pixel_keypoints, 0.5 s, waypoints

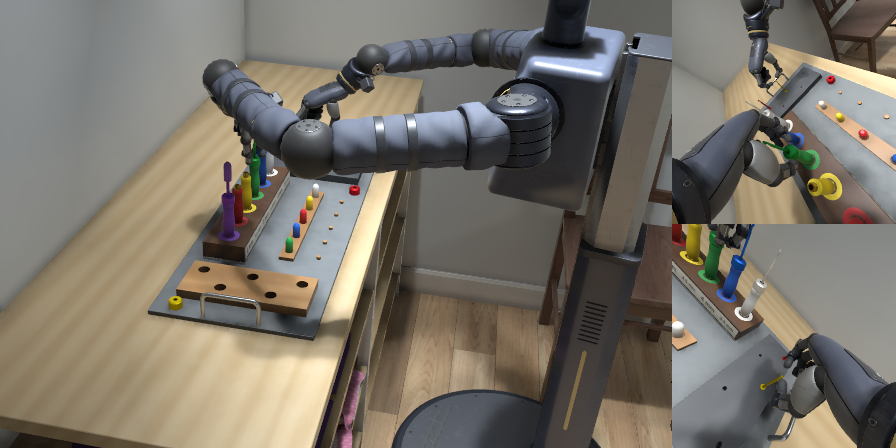R -52 -212 1901, -17 86 48, -98 -10 -17, 10, tips 17 29 106, 18 64 108, 6 44 74, -10 40 66, -21 39 59. L -171 -144 1659, -8 85 51, -39 45 -81, 28, tips 16 -26 124, 25 -70 125, 6 -67 124, -10 -42 57, -22 -42 51. Base. Camera 854, 5 -87 -50

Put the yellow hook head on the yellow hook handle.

R485312507481382507473381507t500505500i501490499m500500500r500500500l500500500 L417266475408358472422343479t499506501i499495500m501494501r500501507l501503506 B500500500
